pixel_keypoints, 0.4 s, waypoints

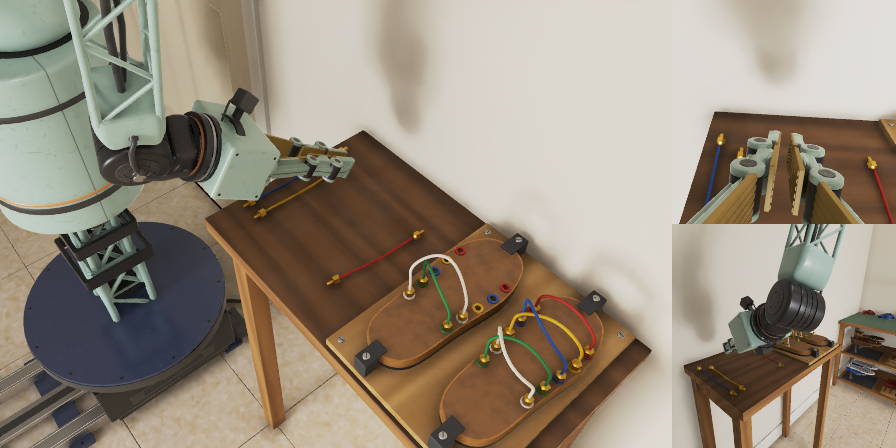R -1 -96 979, 72 1 69, 53 63 -56, 9. Base. Camera 760, 0 -66 -75

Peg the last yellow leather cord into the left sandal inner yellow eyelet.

R439397544484381546498396547 B500500500
